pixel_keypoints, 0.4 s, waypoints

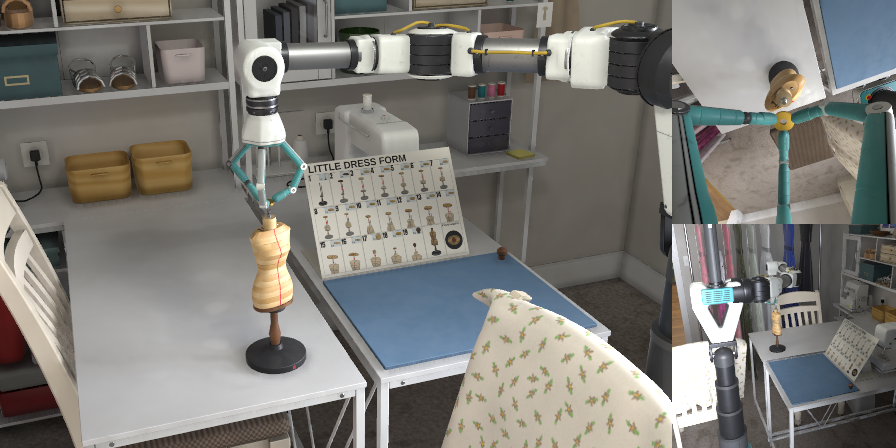R -134 -22 1577, 1 92 39, 85 19 -49, 21, tips 0 -16 166, 15 8 167, -15 8 168. Base. Camera 1698, -1 -92 -39

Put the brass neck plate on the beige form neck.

R429395508427479505438483510t500505497i495496497m505497498 B500500500
